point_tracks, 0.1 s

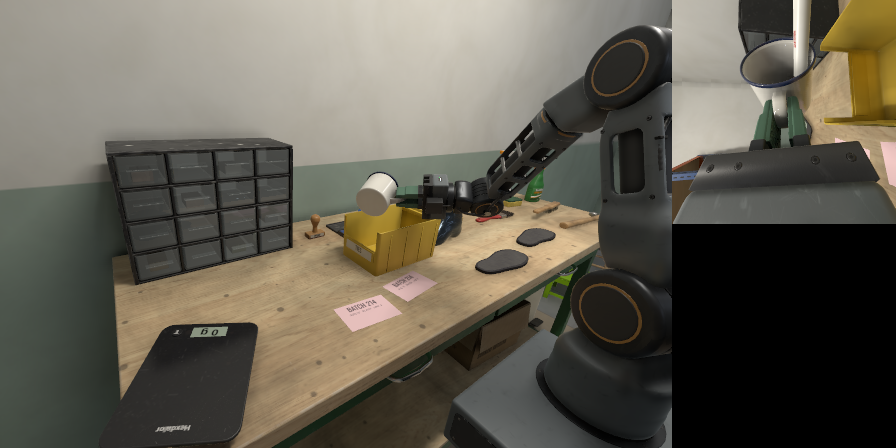R 159 -66 750, -97 -3 24, 12 80 59, 13. Camera 1317, 5 -93 -38
0: (452.7, 196.4, 0.721)
1: (400.4, 190.0, 0.740)
2: (400.4, 201.5, 0.759)

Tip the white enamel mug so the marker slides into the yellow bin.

0: (460.5, 197.2, 0.725)
1: (408.3, 192.8, 0.755)
2: (408.3, 200.6, 0.765)
